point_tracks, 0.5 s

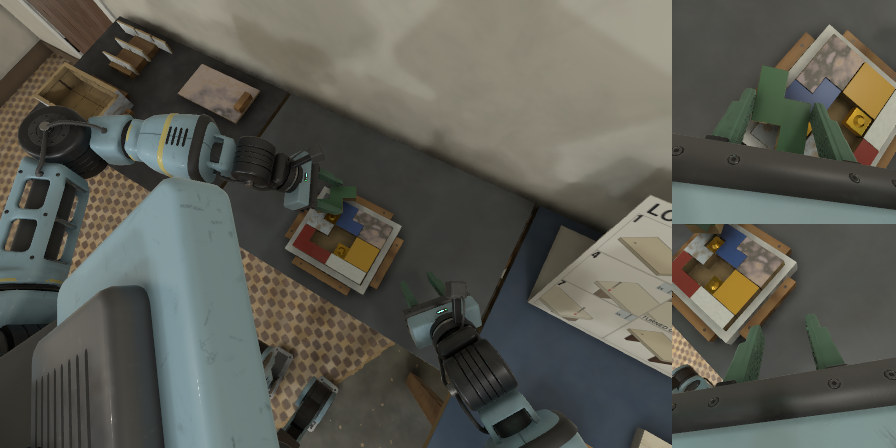R 158 114 628, -16 -42 89, 94 -34 1, 44. L -1 -61 729, 70 24 67, -4 95 -30, 58. Base. Camera 746, -10 -30 -95
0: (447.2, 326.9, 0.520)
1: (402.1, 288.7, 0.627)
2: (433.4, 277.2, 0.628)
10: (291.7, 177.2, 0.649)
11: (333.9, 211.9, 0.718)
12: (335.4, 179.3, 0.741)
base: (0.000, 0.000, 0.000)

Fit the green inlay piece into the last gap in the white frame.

0: (447.2, 326.9, 0.520)
1: (402.1, 288.7, 0.627)
2: (433.4, 277.1, 0.628)
10: (290.2, 192.5, 0.642)
11: (324.4, 235.4, 0.706)
12: (337.1, 207.5, 0.723)
